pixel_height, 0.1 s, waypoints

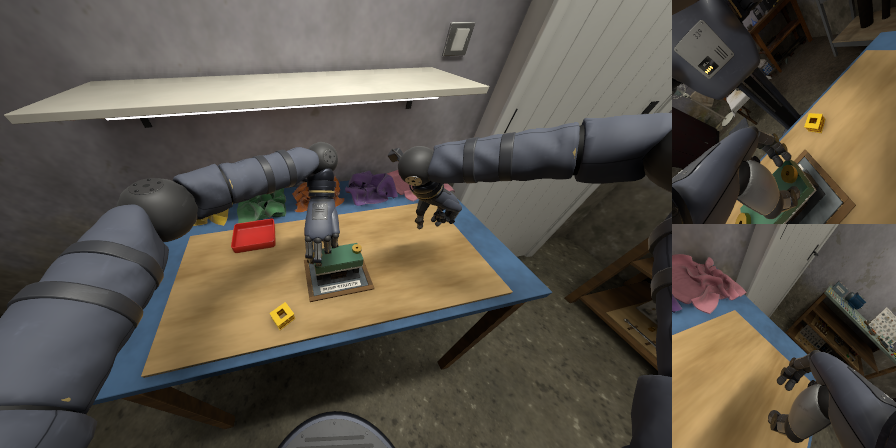R 249 409 441, 0 100 0, 93 0 36, 36, tips 15 22 124, 24 72 125, 6 72 125, -10 40 66, -21 39 60. L -49 433 360, 0 100 0, 1 0 100, 36, tips 15 -21 124, 24 -72 125, 6 -72 125, -10 -40 66, -21 -39 60. Base. Head -2 43. Camera 557, 0 69 73, 100 0 0

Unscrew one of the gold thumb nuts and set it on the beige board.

R428221149500499500501t500500500i500500500m500499500r500500501l499500501 L315252120500499500501t500500500i500500500m500501500r500500500l500500500 B500500501 E499500
